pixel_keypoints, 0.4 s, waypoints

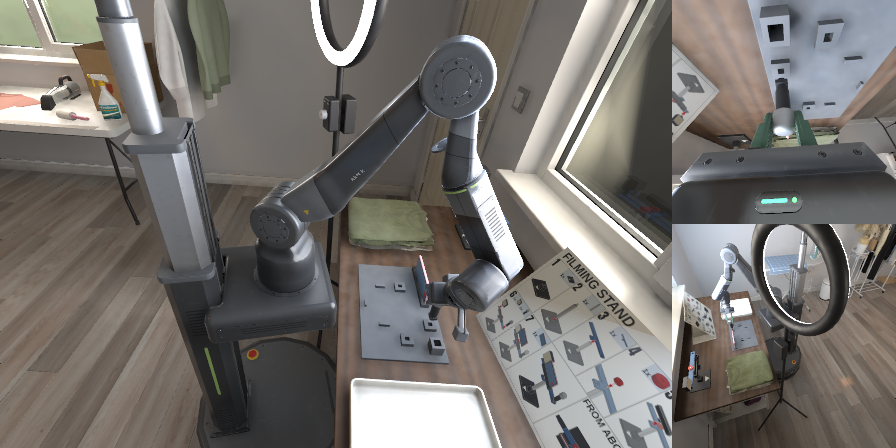R 262 193 826, -3 33 94, -100 -6 -1, 29. Base. Camera 743, 6 -81 -59

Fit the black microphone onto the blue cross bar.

R646534576629552566622551566 B500500500
